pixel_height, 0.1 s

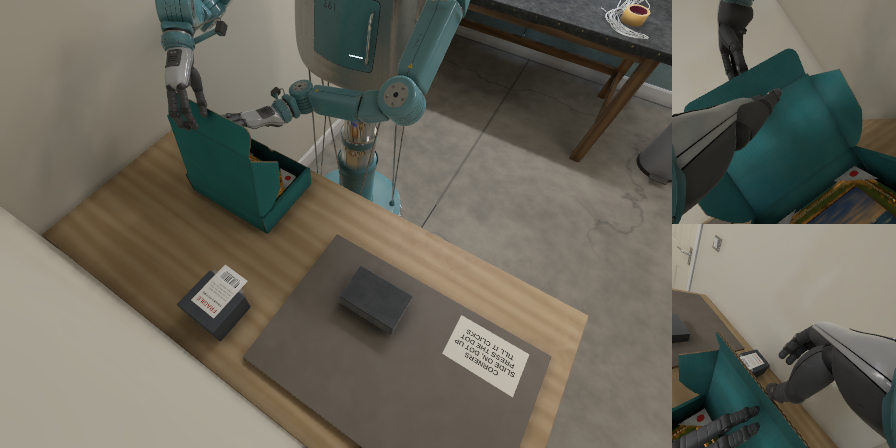R -307 571 627, 16 93 -32, -16 -30 -94, 45, tips 14 19 124, 21 79 125, 4 79 125. L -274 737 704, -63 70 -35, 48 70 54, 28, tips 55 -104 74, 27 -143 97, 5 -152 103. Base. Camera 922, -1 85 52, 100 1 0

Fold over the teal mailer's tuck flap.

R203116341494500496508t502492500i500500500m500500500 L234144185501499499501t500500500i499500501m499500500 B500500500
